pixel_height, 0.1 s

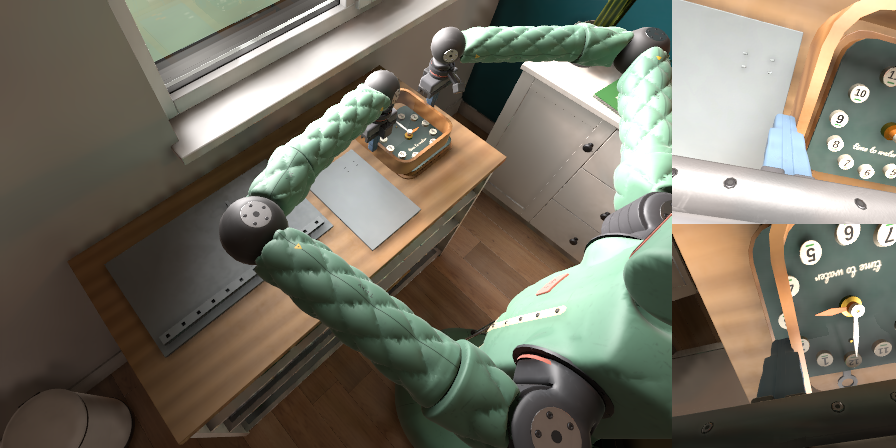R 305 864 897, 0 100 1, -75 1 -67, 0. L 119 865 731, -1 100 -1, 74 1 67, 0. Base. Camera 968, 1 88 48, 100 -1 0

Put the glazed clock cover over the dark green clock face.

R436103093499500500500 L381143092501501500500 B500500500
